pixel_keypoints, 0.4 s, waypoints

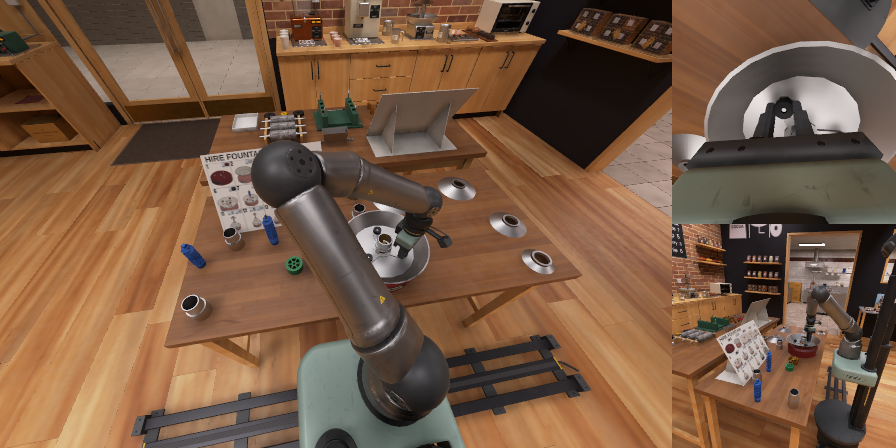R 219 89 719, 0 64 77, -67 58 -47, 25. Base. Camera 709, 0 -63 -77

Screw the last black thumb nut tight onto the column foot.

R576505499570540484564539515 B500500500
